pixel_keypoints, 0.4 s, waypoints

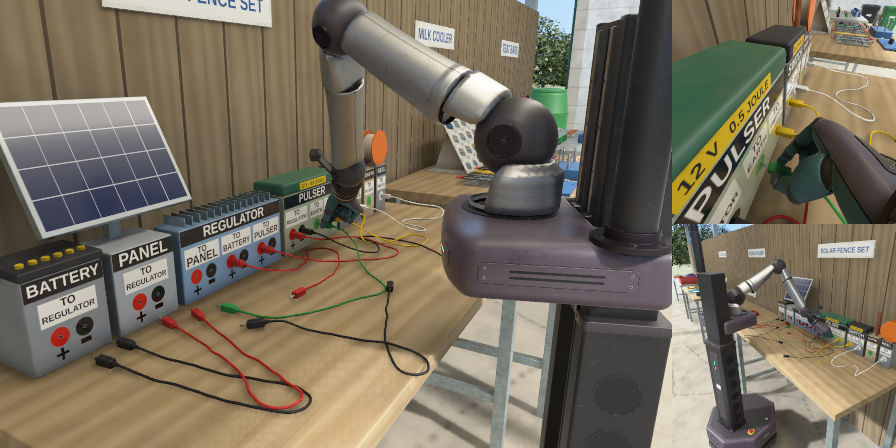R -22 -4 1354, -47 73 49, 51 -23 83, 3, tips 16 34 124, 16 58 125, 7 45 62, -10 43 56, -22 42 51. Base. Camera 425, 0 -96 -27

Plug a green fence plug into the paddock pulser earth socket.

R513444500488497503492495498t501508498i501492498m500499500r500500500l501499501 B500500500
